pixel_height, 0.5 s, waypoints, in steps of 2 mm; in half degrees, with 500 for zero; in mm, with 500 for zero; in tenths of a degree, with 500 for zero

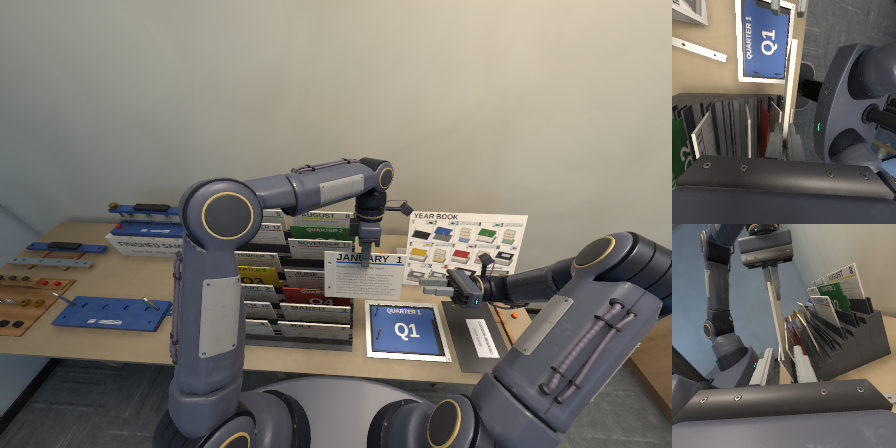R 246 553 319, -100 1 6, 6 41 91, 28. L 75 477 347, -2 94 -34, -5 -34 -94, 5. Base. Camera 1595, 0 70 71, 100 0 0

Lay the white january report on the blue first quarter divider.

R415278535509500502500 L364260559500500500496 B500500500
